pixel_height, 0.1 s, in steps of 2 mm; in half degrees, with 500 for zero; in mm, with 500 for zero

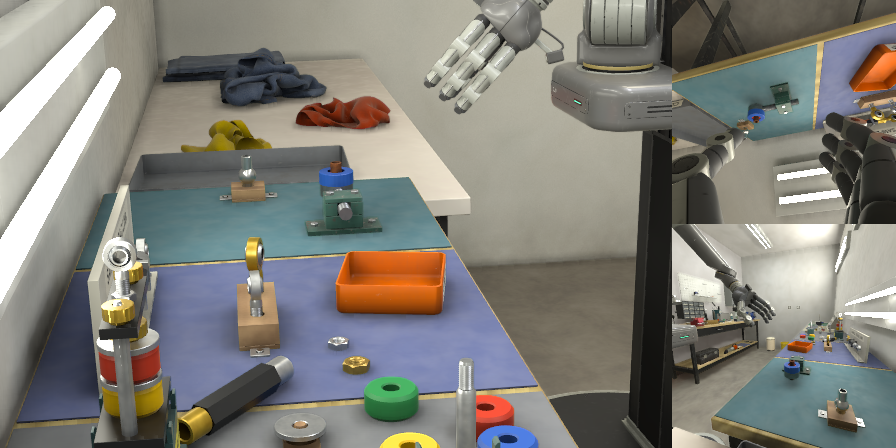R 174 319 1748, -66 75 -3, -14 -16 -98, 108, tips 0 -68 176, 30 63 178, 0 63 178, -30 63 178. Camera 1399, -1 29 96, 100 3 0

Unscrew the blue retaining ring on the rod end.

R431095532494507485496t500504500i500497500m500497500r500497500
